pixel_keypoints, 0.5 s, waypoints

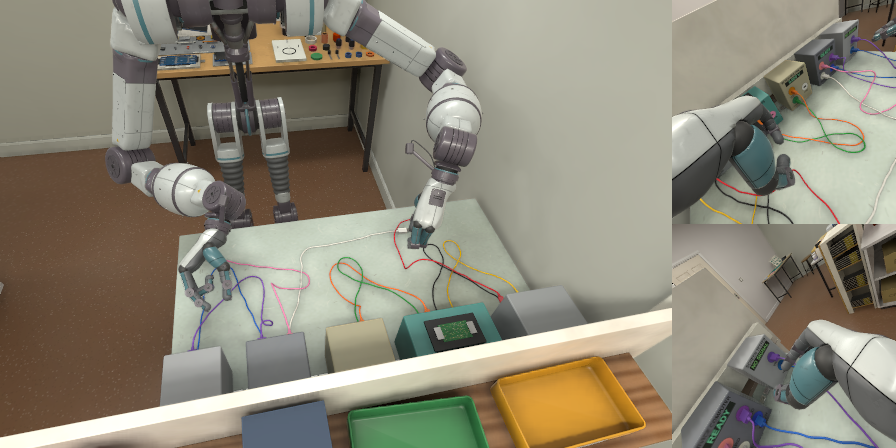R -281 174 907, 47 86 -20, -88 43 -22, 16, tips 21 33 153, 23 83 155, 9 55 93. L 198 34 1015, -18 61 77, 18 -75 64, 10, tips 24 -37 133, 26 -80 135, 9 -54 93. Base. Camera 943, 4 -65 -76

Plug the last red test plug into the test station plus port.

R338503497376555527362568516t500500500i499500500m500500500 L591471508575508508575524503t500501500i500500500m500500499 B500500500
